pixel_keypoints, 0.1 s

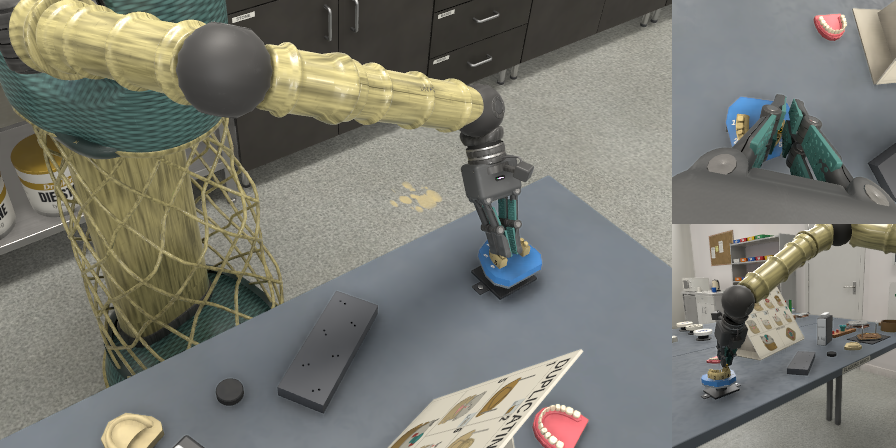R 286 34 1260, 24 95 19, -91 29 -29, 8. Base. Camera 1951, 0 -72 -69

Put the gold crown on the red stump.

R653430502671528501660534503 B500500500
